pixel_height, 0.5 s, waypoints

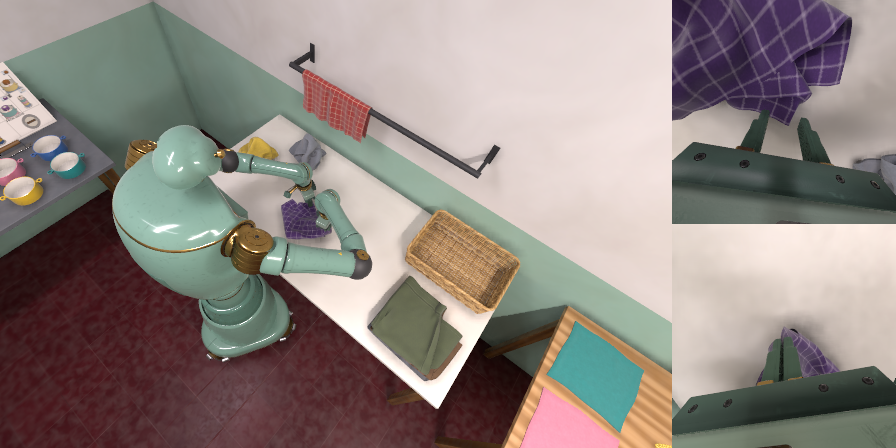R 38 1183 692, 5 100 8, -50 9 -86, 2. L -55 1236 858, 12 99 6, -42 -1 91, 41. Base. Camera 1288, 5 86 51, 100 -6 0

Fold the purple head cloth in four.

R327226105500500500499 L308202028500500500500 B500500500
